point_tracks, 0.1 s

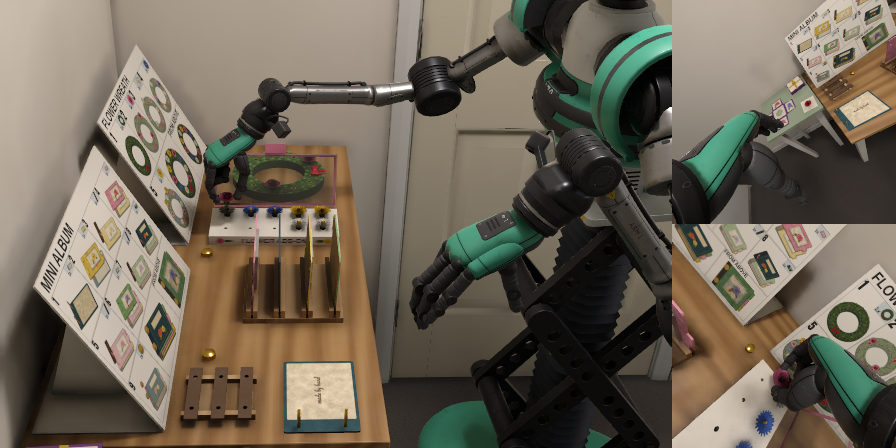R -217 -56 1693, -4 86 51, -93 16 -34, 15, tips 15 25 124, 15 67 125, 6 44 67, -10 40 60, -21 40 54. L 156 96 1010, -3 86 52, 99 -3 12, 96, tips 15 12 123, 21 -106 124, 4 -106 125, -13 -107 122, -28 -104 102. Base. Camera 924, 3 -86 -52
0: (223.7, 139.6, 1.631)
1: (233.9, 193.4, 1.699)
2: (216.9, 196.0, 1.687)
3: (0.015, 0.025, 0.124)
4: (0.015, 0.067, 0.125)
5: (0.006, 0.044, 0.067)
6: (-0.010, 0.040, 0.060)
7: (-0.021, 0.040, 0.054)
10: (479.5, 217.1, 0.948)
11: (514.7, 302.3, 1.017)
12: (419.0, 306.4, 1.003)
13: (0.015, 0.012, 0.123)
14: (0.021, -0.106, 0.124)
15: (0.004, -0.106, 0.125)
16: (-0.013, -0.107, 0.122)
17: (-0.028, -0.104, 0.102)
base: (0.000, 0.000, 0.000)

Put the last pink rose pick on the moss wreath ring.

0: (227.0, 112.4, 1.638)
1: (233.8, 167.6, 1.702)
2: (223.9, 169.0, 1.695)
3: (0.016, 0.036, 0.121)
4: (0.016, 0.056, 0.122)
5: (0.006, 0.044, 0.065)
6: (-0.010, 0.040, 0.059)
7: (-0.021, 0.040, 0.053)
10: (479.6, 217.0, 0.948)
11: (514.8, 302.3, 1.017)
12: (419.1, 306.3, 1.003)
